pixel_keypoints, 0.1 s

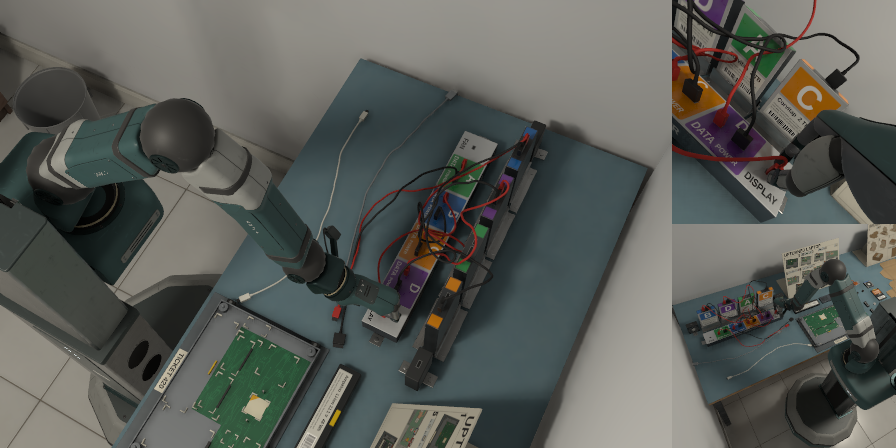R 91 164 1451, 18 42 89, 92 26 -31, 0, tips 15 37 124, 16 57 126, 7 43 74. Base. Camera 1431, -7 -44 -89

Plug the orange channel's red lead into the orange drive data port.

R538595500t501507498i501493497m500500499 B500500500
